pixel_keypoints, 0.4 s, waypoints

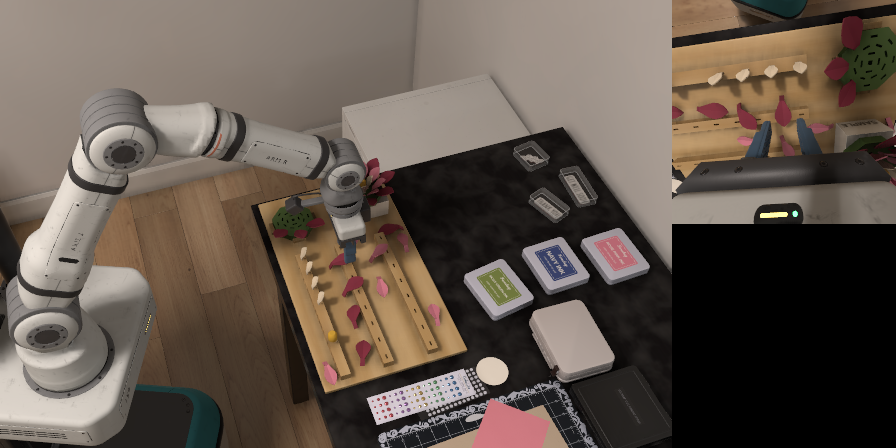R 19 44 1534, 5 63 77, -28 -74 62, 36. Base. Camera 1258, -2 -65 -76

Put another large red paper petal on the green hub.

R508484512514562511506529511 B500500500
